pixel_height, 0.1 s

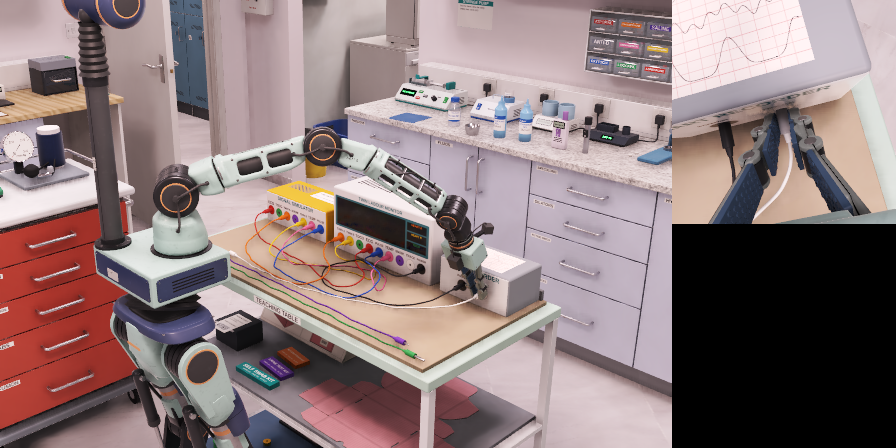R 368 962 1979, 32 89 31, 69 1 -73, 13. Base. Camera 1036, 0 36 93, 100 0 0

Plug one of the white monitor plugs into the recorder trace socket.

R477289075501500500514 B500500500
